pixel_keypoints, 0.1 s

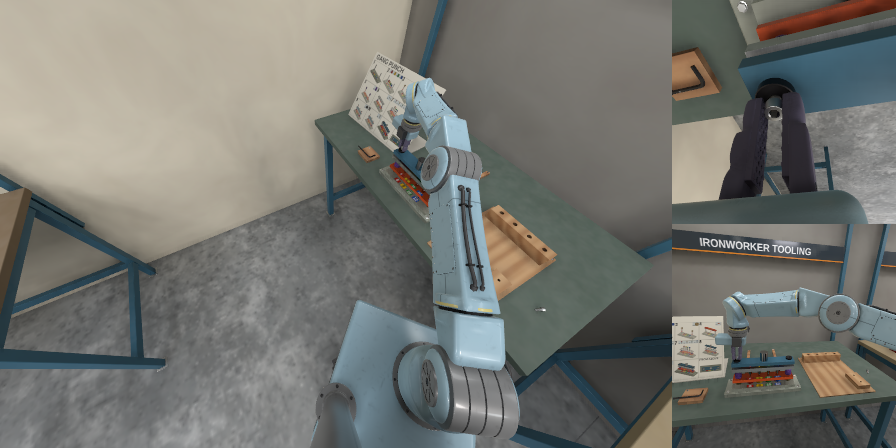R 258 -291 847, 1 49 87, 44 78 -44, 12. Camera 701, 0 -54 -84

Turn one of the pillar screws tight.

R576341500565381497567387502
